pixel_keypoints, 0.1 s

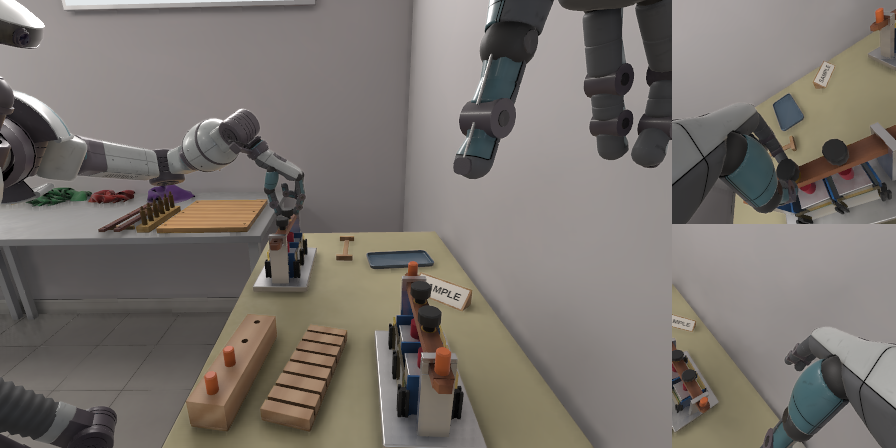R 152 -54 243, 2 95 32, 93 -14 35, 119, tips 21 -14 152, 30 130 154, 6 130 155. L -138 -44 1019, 1 94 34, -100 4 -7, 14, tips 22 -33 153, 23 -81 154, 9 -54 83. Base. Camera 461, -2 -95 -32

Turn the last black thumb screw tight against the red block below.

R761103499643393498788374499t500500500i500500500m500500500 L448412501448475504455475495t500488497i502512497m500500497 B500500500
